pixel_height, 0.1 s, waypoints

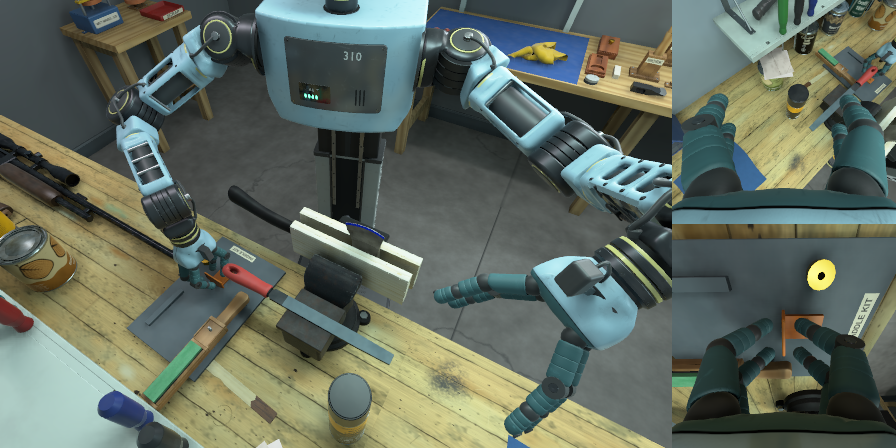R -290 707 430, 12 99 -7, 53 0 85, 21, tips 18 -19 131, 19 19 131, -19 19 131, -19 -19 131. L 151 365 130, -71 67 -23, -31 0 95, 112, tips 19 66 131, 19 -66 131, -19 -66 131, -19 66 131. Base. Camera 753, 0 77 64, 100 0 0

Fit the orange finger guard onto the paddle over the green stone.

R212276039499499500501t500500500i500500500m500500500r500500500 L484351388500500501500m500500500r500500500 B500500500
